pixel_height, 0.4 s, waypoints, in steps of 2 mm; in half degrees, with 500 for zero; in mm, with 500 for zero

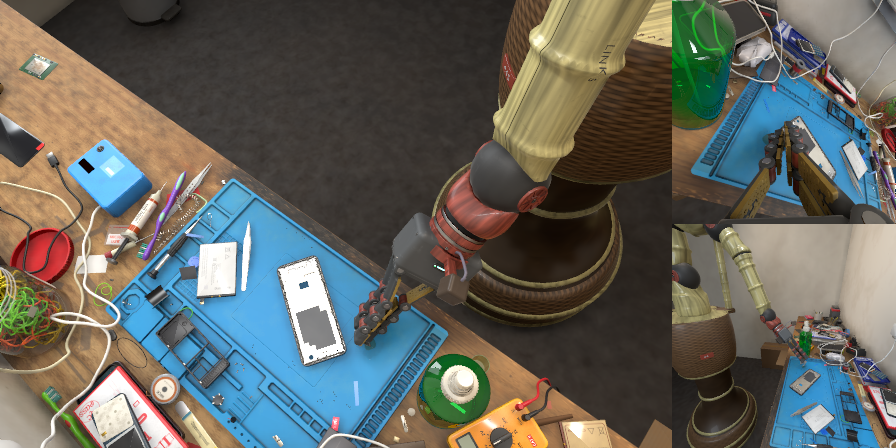R -23 653 155, -59 69 -41, -81 -52 28, 2. Camera 1475, -9 90 43, 99 10 0

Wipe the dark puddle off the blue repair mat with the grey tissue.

R373337396499500500503
